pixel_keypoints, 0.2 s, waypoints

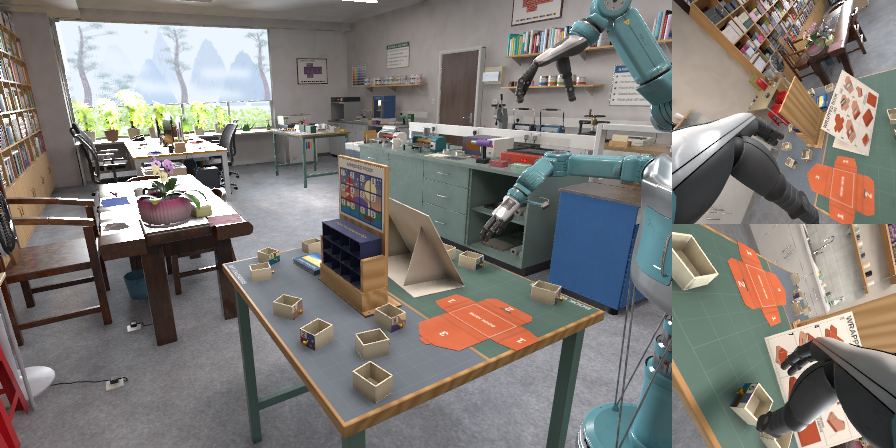R 548 37 1461, -22 79 57, -76 22 -61, 72, tips 15 3 124, 21 90 125, 4 90 125. L 512 -310 1021, 2 95 31, 98 4 -20, 96, tips 15 12 123, 21 -106 124, 4 -106 125. Base. Camera 628, -3 -95 -30

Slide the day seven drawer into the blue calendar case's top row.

R666490506656525509642536501t501500501i500500501m500500500 L714230500733309500682310500 B500500500
